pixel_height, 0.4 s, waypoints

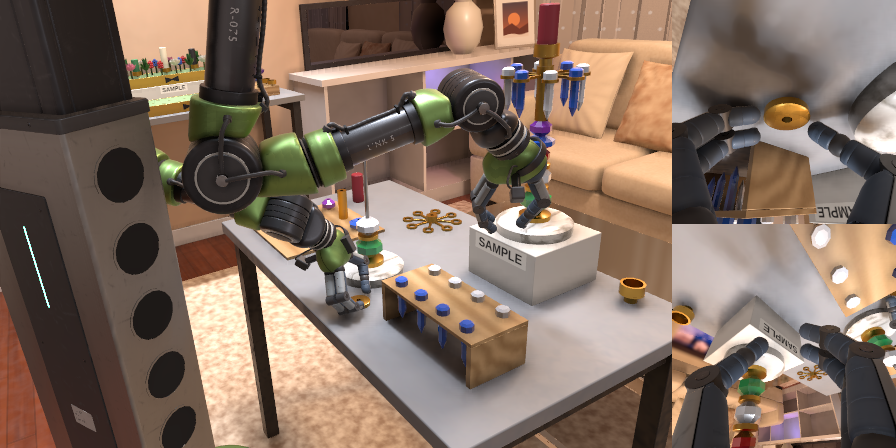R 250 358 827, 4 94 34, -99 0 11, 31, tips 0 -24 146, 12 24 147, -12 24 147. L 12 538 901, 41 91 -12, 40 -6 91, 42, tips 0 30 130, 12 -29 130, -12 -29 130. Base. Camera 538, -3 39 92, 100 7 0

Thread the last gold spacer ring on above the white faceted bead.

R506219179500500500501t500500500i500500500m500500500 L362301000500500500484t500495499i500504500m500505500 B500500500
